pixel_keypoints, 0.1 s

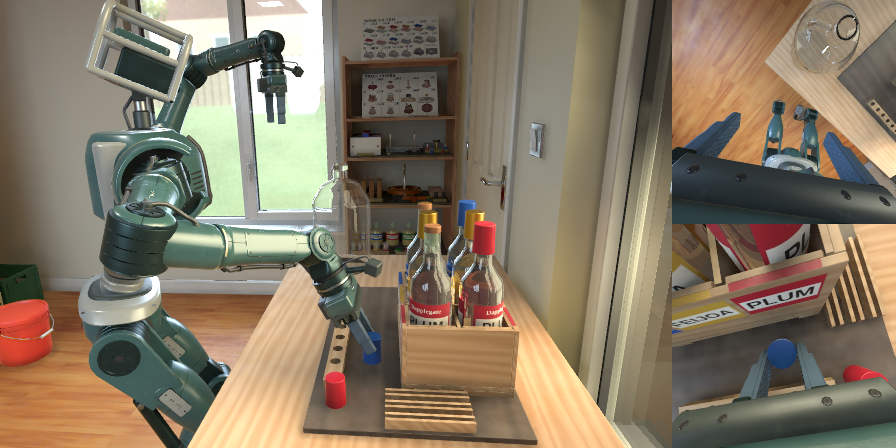R 61 217 845, 49 85 20, -11 28 -95, 33. L -175 -306 1321, 3 96 26, 38 23 -89, 110. Base. Camera 509, -3 -96 -26

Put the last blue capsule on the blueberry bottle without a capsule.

R502554490533626487532644493 L437278500 B500500500
